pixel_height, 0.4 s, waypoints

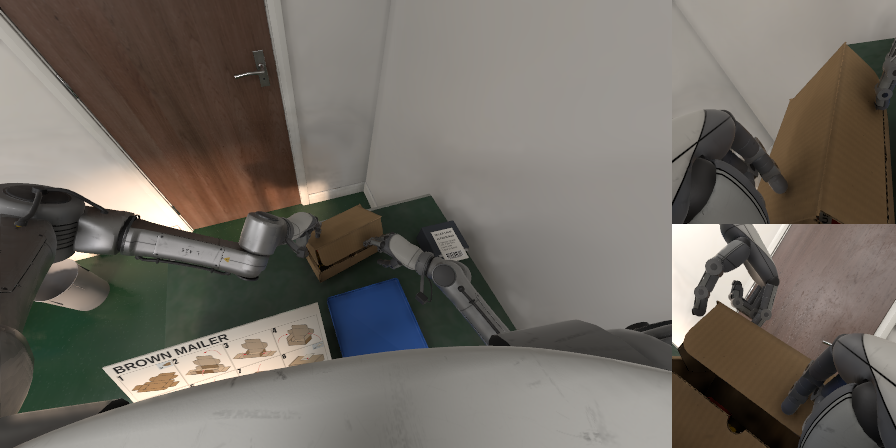R 114 723 355, -49 81 31, -59 -57 56, 37, tips 13 14 134, 16 87 135, 7 47 81, -11 44 72. L -70 680 366, 13 99 -6, -42 0 -91, 33, tips 13 -16 134, 16 -84 135, 6 -47 80, -11 -44 71. Base. Head -9 57. Camera 832, 0 84 54, 100 0 0

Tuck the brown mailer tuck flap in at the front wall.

R370252091500500499501t500500500i500500500m500500500r500500499 L313246144500500500501t499501500i500499500m501500500r500500500 B501500500 E495499
